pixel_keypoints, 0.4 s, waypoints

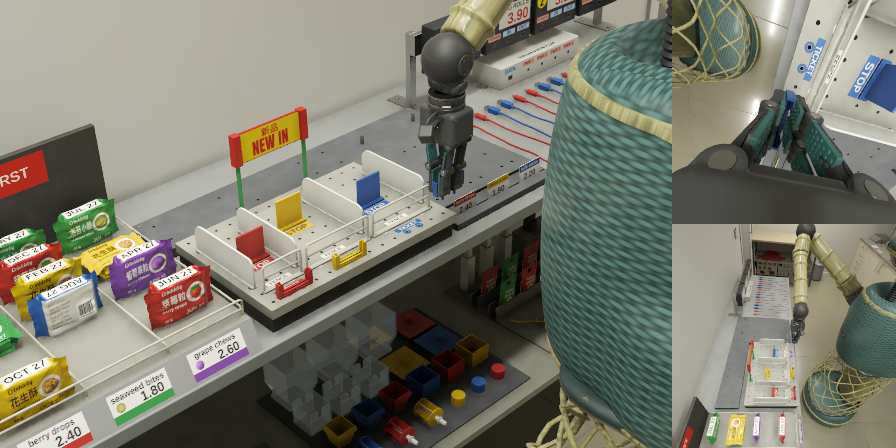R 193 -76 1820, 4 85 53, -66 -38 65, 10. Camera 975, -4 -85 -52

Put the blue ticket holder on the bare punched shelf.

R573382492579478493568470491
